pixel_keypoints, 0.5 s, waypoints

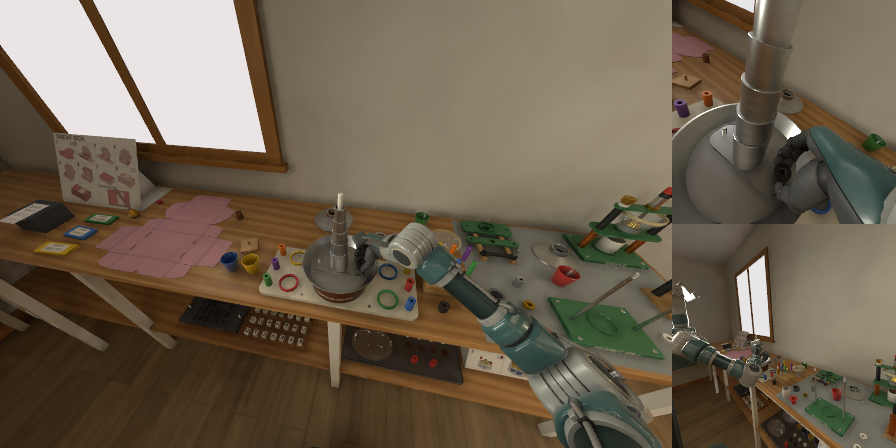R 72 112 640, -31 72 62, -5 -66 75, 17, tips 9 31 123, 25 62 125, 7 65 126, -10 41 57, -22 41 52. Base. Camera 606, 0 -75 -66

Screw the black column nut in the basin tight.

R542518483523561513524552492t515528489i497487495m498484493r500502499l500501498 B500500500
